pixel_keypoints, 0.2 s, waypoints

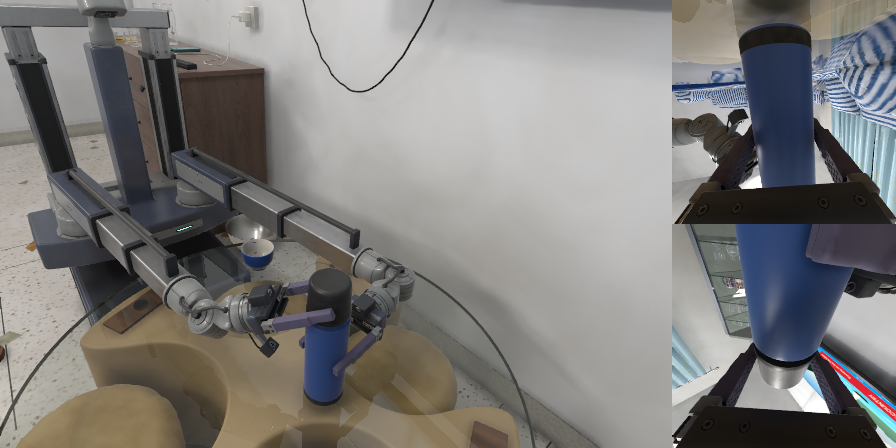R -8 119 618, 92 -23 -32, 18 -49 85, 71. L -25 229 674, -67 43 -60, 74 38 -55, 72. Camera 1097, 6 -86 -51

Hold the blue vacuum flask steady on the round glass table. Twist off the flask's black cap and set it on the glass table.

R434678393509628521481585486 L528634500503712503469671496
